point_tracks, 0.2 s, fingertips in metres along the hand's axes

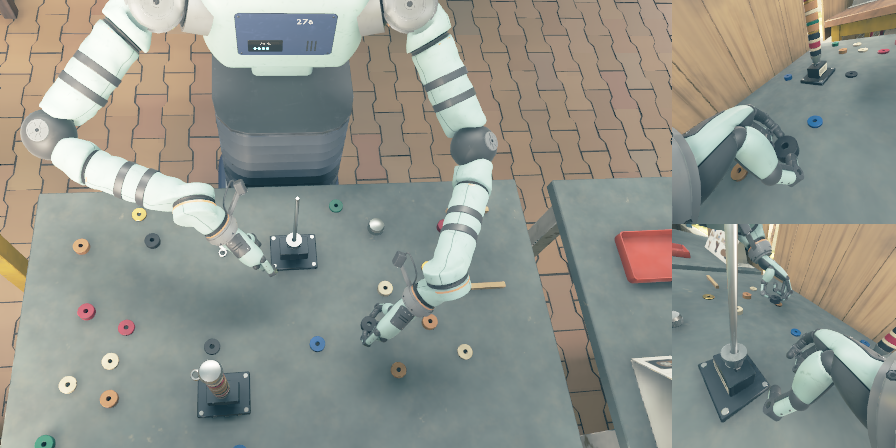R -140 65 1144, 31 17 93, 52 79 -32, 28, tips 12 11 91, 13 68 92, 5 36 57. L 62 200 1116, -50 19 84, 41 -80 43, 16, tips 14 -19 91, 14 -58 92, 5 -37 54. Base. Camera 1142, 10 -43 -90
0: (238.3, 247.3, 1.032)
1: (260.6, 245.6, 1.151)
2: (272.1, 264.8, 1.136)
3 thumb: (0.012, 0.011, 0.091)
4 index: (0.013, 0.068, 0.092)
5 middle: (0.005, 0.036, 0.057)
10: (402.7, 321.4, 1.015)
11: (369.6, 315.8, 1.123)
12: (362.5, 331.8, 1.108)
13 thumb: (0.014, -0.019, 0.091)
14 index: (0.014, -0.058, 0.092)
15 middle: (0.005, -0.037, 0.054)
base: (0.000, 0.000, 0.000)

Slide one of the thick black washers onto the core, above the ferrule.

0: (211.5, 257.8, 1.022)
1: (239.9, 257.4, 1.140)
2: (248.1, 278.4, 1.123)
3 thumb: (0.013, 0.011, 0.090)
5 middle: (0.005, 0.037, 0.062)
10: (397.2, 302.2, 0.987)
11: (362.2, 301.3, 1.093)
12: (357.8, 311.0, 1.084)
13 thumb: (0.014, -0.026, 0.088)
14 index: (0.015, -0.049, 0.088)
15 middle: (0.005, -0.038, 0.053)
